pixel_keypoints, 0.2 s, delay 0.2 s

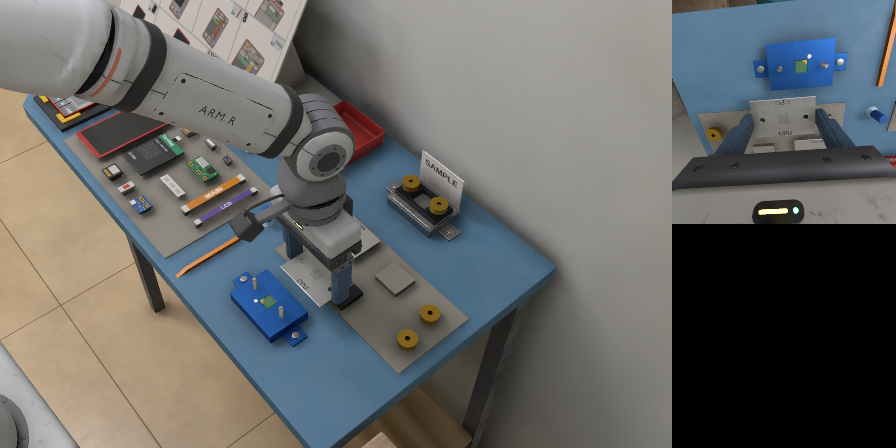R -24 58 909, 0 65 76, -64 -58 50, 79. Camera 792, 0 -65 -76

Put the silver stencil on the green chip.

R426494494455625496411553493
